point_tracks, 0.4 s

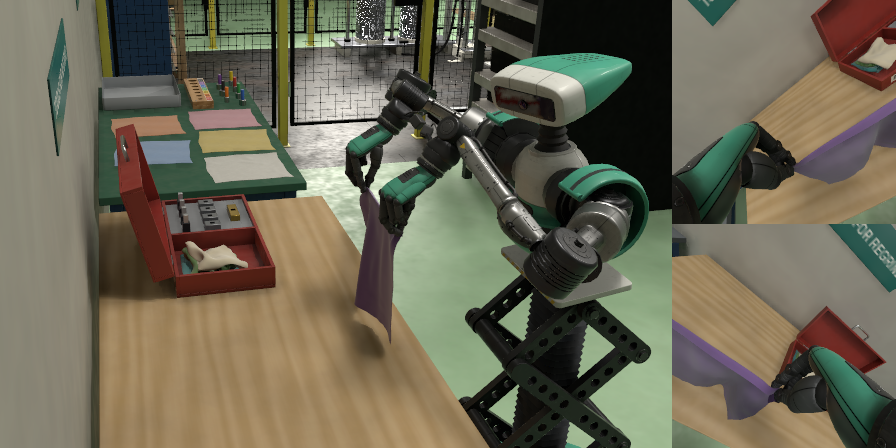R 62 -88 1792, -3 91 41, -96 9 -25, 0, tips 15 41 125, 26 50 126, 6 48 124, -10 43 56, -22 42 51. L 120 10 1585, -2 91 41, 96 -9 25, 0, tips 16 -41 125, 24 -51 126, 6 -47 123, -10 -43 56, -22 -42 51. Base. Camera 951, 2 -91 -41
0: (364.7, 133.0, 1.742)
1: (366.8, 183.7, 1.794)
2: (358.3, 184.4, 1.789)
3: (0.015, 0.041, 0.125)
4: (0.026, 0.050, 0.126)
5: (0.006, 0.048, 0.124)
6: (-0.010, 0.043, 0.056)
7: (-0.022, 0.042, 0.051)
10: (398.5, 171.4, 1.535)
11: (400.3, 227.4, 1.587)
12: (390.7, 228.4, 1.583)
13: (0.016, -0.041, 0.125)
14: (0.024, -0.051, 0.126)
15: (0.006, -0.047, 0.123)
16: (-0.010, -0.043, 0.056)
17: (-0.022, -0.042, 0.051)
base: (0.000, 0.000, 0.000)

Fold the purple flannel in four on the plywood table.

0: (364.6, 132.8, 1.742)
1: (366.7, 183.6, 1.794)
2: (358.2, 184.2, 1.789)
3: (0.019, 0.075, 0.108)
4: (0.019, 0.034, 0.118)
5: (0.005, 0.036, 0.116)
7: (-0.021, 0.042, 0.051)
10: (398.3, 171.4, 1.536)
11: (400.0, 227.5, 1.588)
12: (390.5, 228.4, 1.583)
13: (0.019, -0.074, 0.109)
14: (0.018, -0.034, 0.118)
15: (0.005, -0.036, 0.117)
16: (-0.010, -0.044, 0.055)
